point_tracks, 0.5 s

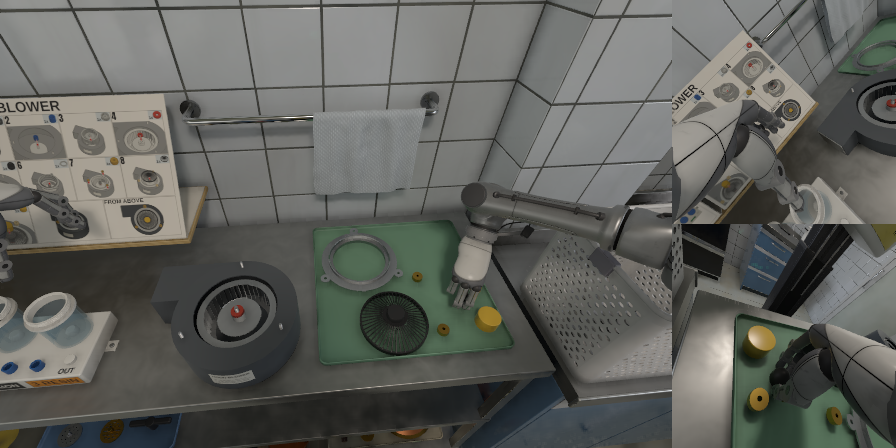R 303 173 753, 0 73 69, -48 60 -64, 22, tips 15 31 134, 25 70 135, 6 68 135, -11 43 68. L -480 37 521, 0 72 69, -26 67 -70, 104, tips 9 10 133, 25 -112 135, 6 -113 135, -11 -113 131. Base. Camera 663, 0 -73 -69
0: (478.2, 263.5, 0.671)
1: (464.5, 289.3, 0.766)
2: (460.6, 302.4, 0.740)
3: (0.015, 0.031, 0.134)
4: (0.025, 0.070, 0.135)
5: (0.006, 0.068, 0.135)
6: (-0.011, 0.043, 0.068)
10: (-12.5, 186.8, 0.438)
11: (5.8, 274.7, 0.477)
12: (74.0, 220.4, 0.564)
13: (0.009, 0.010, 0.133)
14: (0.025, -0.112, 0.135)
15: (0.006, -0.113, 0.135)
16: (-0.011, -0.113, 0.131)
base: (0.000, 0.000, 0.000)

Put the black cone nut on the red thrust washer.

0: (479.0, 261.3, 0.666)
1: (464.4, 289.9, 0.757)
2: (462.1, 298.4, 0.739)
3: (0.018, 0.052, 0.128)
4: (0.024, 0.061, 0.132)
5: (0.006, 0.057, 0.131)
6: (-0.011, 0.045, 0.062)
10: (-12.4, 186.8, 0.438)
11: (5.9, 274.7, 0.478)
12: (74.1, 220.4, 0.564)
